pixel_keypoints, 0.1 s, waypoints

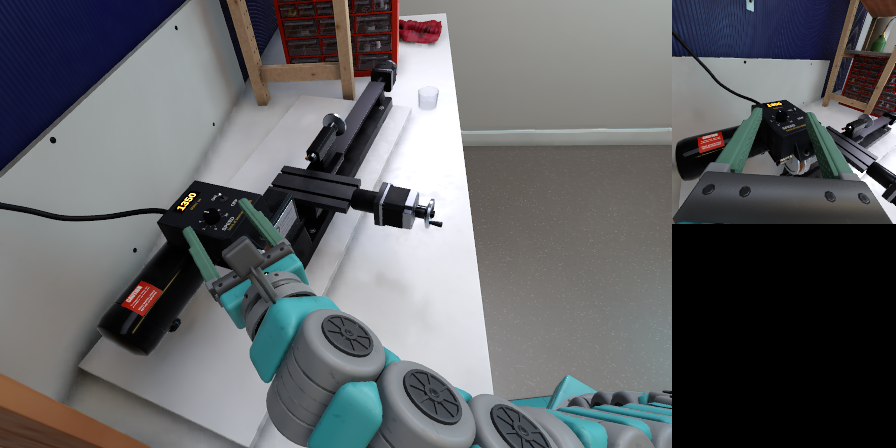R -138 -1 453, -55 -52 65, 82 -49 31, 60. Camera 1442, -11 -67 -74

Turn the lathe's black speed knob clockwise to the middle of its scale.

R458615390372535406438481412
